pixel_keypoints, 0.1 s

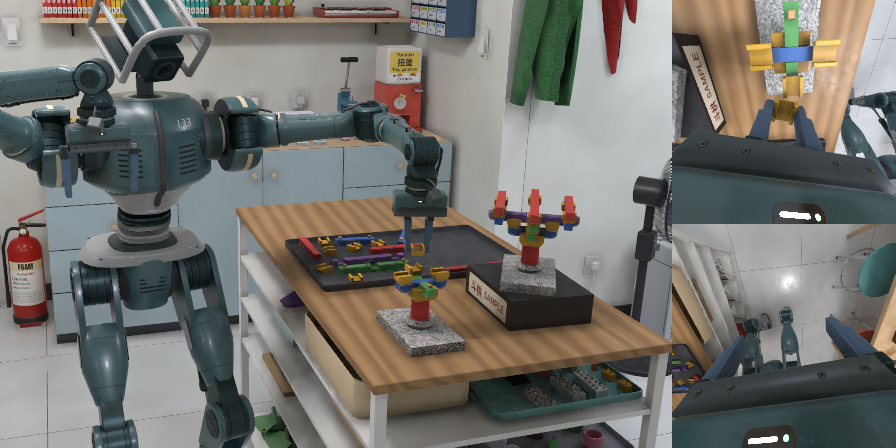R -442 -69 1596, -2 96 29, -90 11 -42, 110. L 174 48 1819, -3 95 30, -100 -1 -5, 30. Base. Camera 1551, 2 -96 -29

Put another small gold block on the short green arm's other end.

R262351500 L589461472576544471596542474 B500500500
